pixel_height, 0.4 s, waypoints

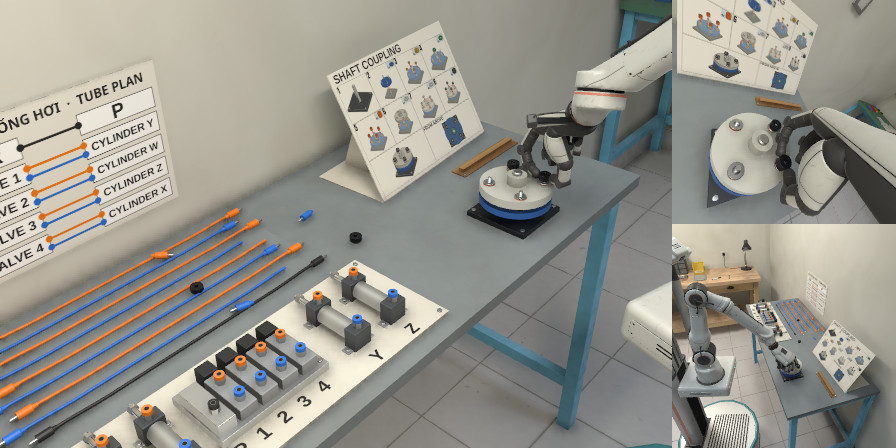R 401 801 1320, 0 100 0, -11 0 99, 1, tips 10 49 154, 39 80 155, 9 63 99, -14 59 88, -31 57 79. Base. Camera 880, -2 56 83, 100 4 0

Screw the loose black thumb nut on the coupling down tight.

R544180078500500500499t509504498i494496498m500500499r500500499l500500500 B500500500
